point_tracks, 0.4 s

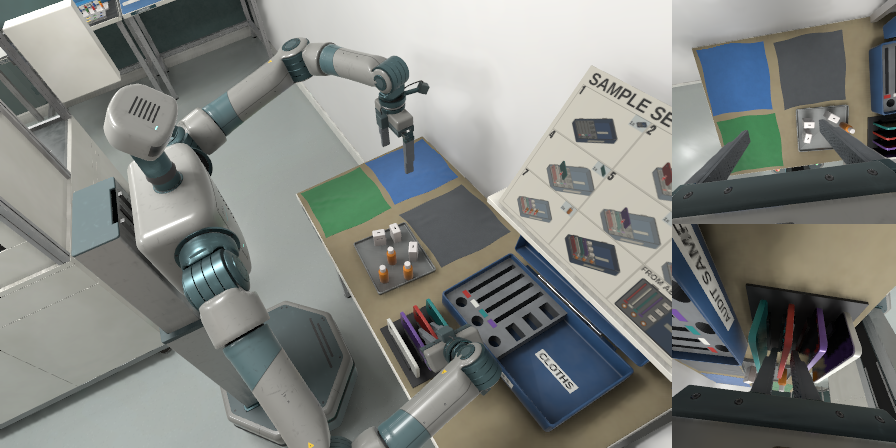R 241 277 1049, -14 -1 99, -90 42 -13, 24. L 177 -201 1176, 18 62 77, 40 67 -63, 128. Base. Camera 1078, -18 -62 -77
0: (447.1, 343.8, 0.930)
1: (435.2, 326.0, 1.052)
2: (420.5, 333.6, 1.046)
10: (393.2, 120.4, 1.084)
11: (409.0, 168.7, 1.129)
12: (383.9, 140.2, 1.222)
base: (0.000, 0.000, 0.000)

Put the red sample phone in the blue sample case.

0: (447.2, 343.6, 0.931)
1: (431.3, 327.9, 1.051)
2: (424.6, 331.4, 1.048)
10: (393.2, 120.5, 1.084)
11: (409.0, 168.7, 1.129)
12: (383.9, 140.1, 1.222)
